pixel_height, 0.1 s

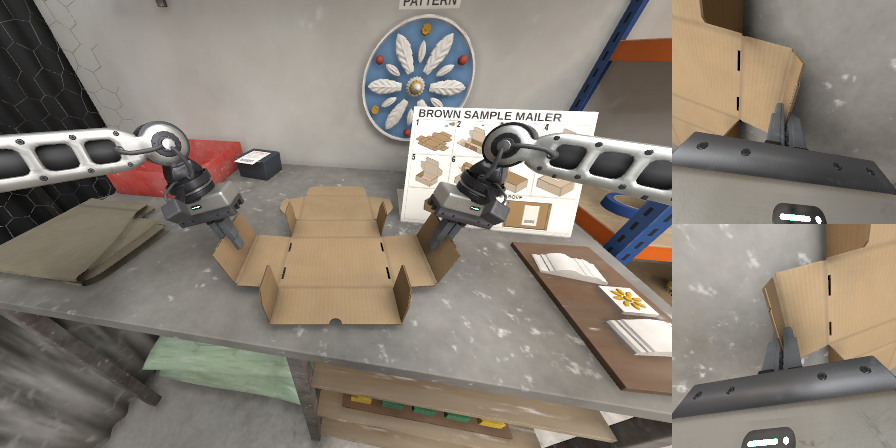R 205 310 340, -27 96 0, -96 -27 0, 2. L -207 309 343, 27 96 0, -96 27 0, 2. Base. Head 0 37. Camera 374, 0 61 80, 100 0 0

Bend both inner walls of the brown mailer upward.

R438243064500500498498 L232242064500500502498
